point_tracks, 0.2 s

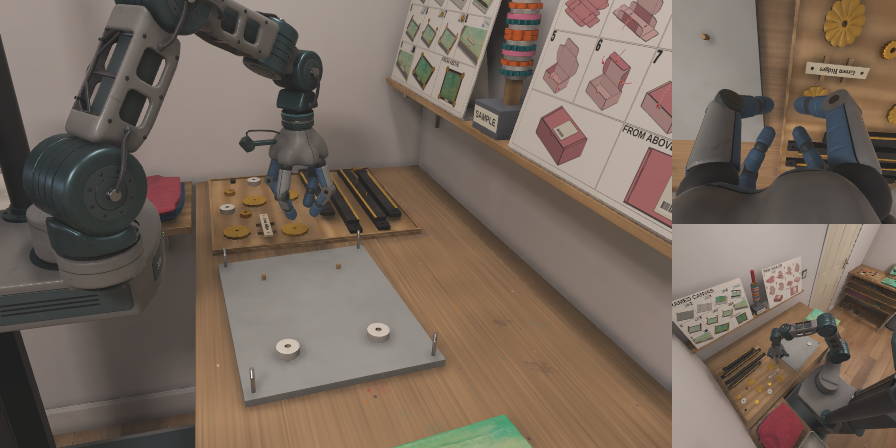R -71 -37 1048, -1 90 43, 44 -39 81, 43, tips 0 -31 157, 31 0 157, 0 31 157, -31 0 157. Base. Camera 520, 1 -90 -44
0: (297.4, 145.8, 0.996)
1: (290.7, 210.3, 1.023)
2: (306.8, 198.8, 1.074)
3: (0.000, -0.031, 0.157)
4: (0.031, 0.000, 0.157)
5: (0.000, 0.031, 0.157)
6: (-0.031, 0.000, 0.157)
base: (0.000, 0.000, 0.000)

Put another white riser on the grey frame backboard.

0: (286.9, 137.6, 1.043)
1: (280.8, 199.5, 1.070)
2: (296.4, 188.8, 1.122)
3: (0.000, -0.032, 0.157)
6: (-0.032, 0.000, 0.157)
